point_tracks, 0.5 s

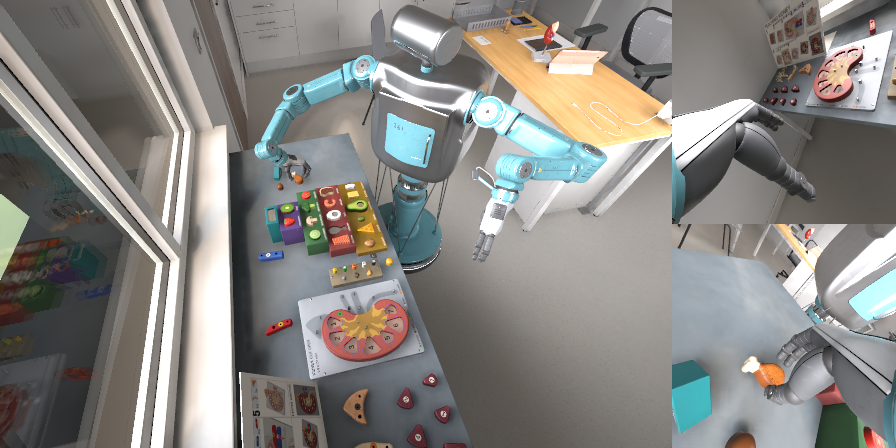R -165 -210 1430, 4 61 79, 92 -34 21, 42, tips 15 18 124, 24 75 125, 6 75 125. L 413 48 940, 3 61 79, 37 -74 56, 96, tips 15 12 123, 21 -106 124, 4 -106 125. Base. Camera 1032, -4 -61 -79
0: (293.1, 153.6, 1.335)
1: (290.4, 177.2, 1.423)
2: (303.8, 172.8, 1.436)
3: (0.015, 0.018, 0.124)
4: (0.024, 0.075, 0.125)
5: (0.006, 0.075, 0.125)
10: (493.4, 213.3, 0.845)
11: (481.2, 224.7, 0.973)
12: (476.3, 256.0, 0.908)
13: (0.015, 0.012, 0.123)
14: (0.021, -0.106, 0.124)
15: (0.004, -0.106, 0.125)
base: (0.000, 0.000, 0.000)

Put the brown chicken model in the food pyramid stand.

0: (293.5, 155.9, 1.345)
1: (292.3, 178.7, 1.435)
2: (302.5, 175.3, 1.445)
3: (0.015, 0.023, 0.124)
4: (0.024, 0.066, 0.125)
5: (0.006, 0.068, 0.126)
10: (493.4, 213.4, 0.845)
11: (481.2, 224.8, 0.973)
12: (476.3, 256.0, 0.908)
